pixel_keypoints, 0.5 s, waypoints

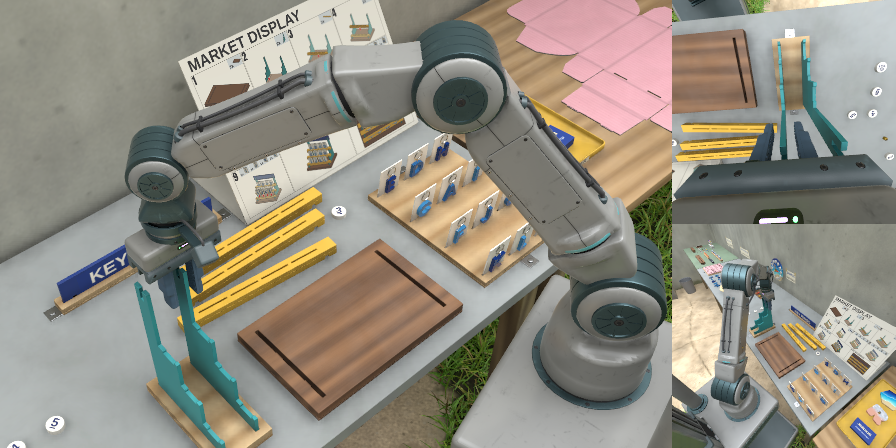R -203 89 1182, 0 71 71, -74 48 -47, 28. Base. Camera 1895, 0 -70 -71

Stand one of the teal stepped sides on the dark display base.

R335502500354591495342603506
